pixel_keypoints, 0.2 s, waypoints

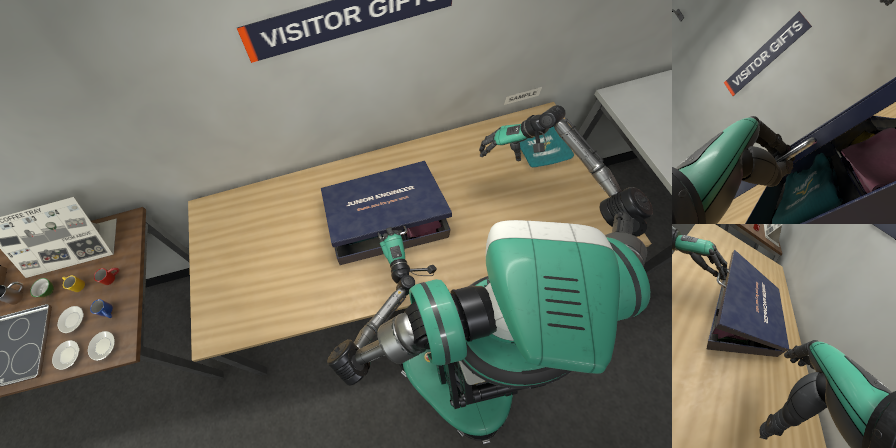R 568 -236 1332, 16 46 87, -94 -21 29, 96, tips 15 -12 123, 21 106 124, 4 106 126, -12 107 121, -28 104 103. L 209 38 1424, -4 -36 93, 27 90 35, 0, tips 14 -41 123, 23 -49 125, 5 -47 122, -10 -43 56, -22 -41 51. Base. Camera 2270, -16 -46 -87

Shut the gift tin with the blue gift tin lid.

R670362500t500500501i500500500m500500500r500500500l500502499 L562541512557524511555517511t501484493i498509496m500503498r500500500l500500500 B500500500
